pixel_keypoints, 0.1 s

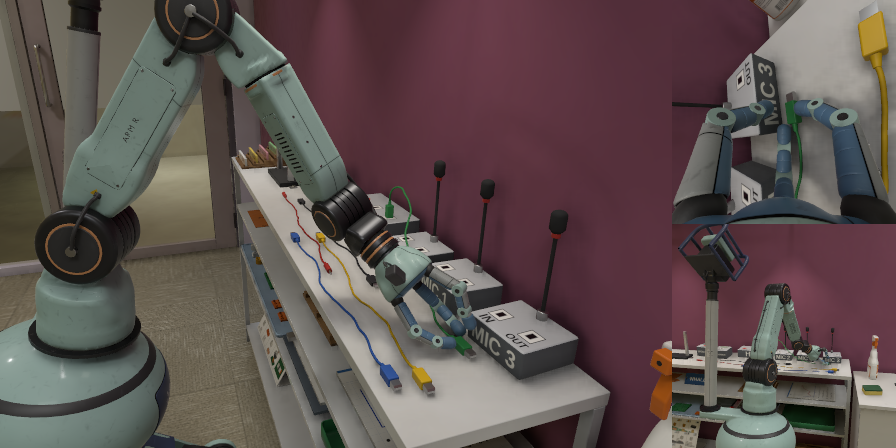R 179 156 706, 68 70 -22, -48 65 59, 28, tips 0 -22 146, 19 11 146, -19 11 147. Base. Camera 424, 0 -94 -35

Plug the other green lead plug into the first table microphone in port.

R565579501633654502612679501t500499500i500500500m500500500 B500500500
